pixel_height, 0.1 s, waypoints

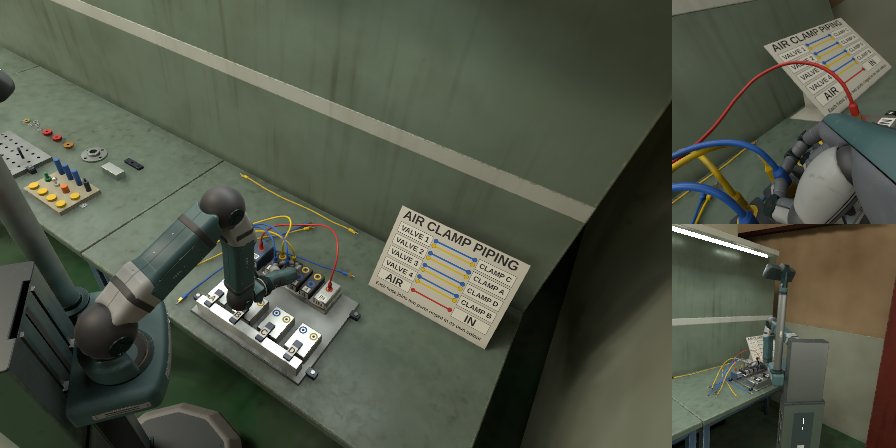R -62 1066 903, 4 39 92, 100 -4 -2, 1, tips 18 35 106, 19 57 107, 6 45 62. Base. Camera 1156, 6 70 72, 100 -9 0

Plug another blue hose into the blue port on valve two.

R287264085488498501499t499504499i501492495m500500500 B500500500
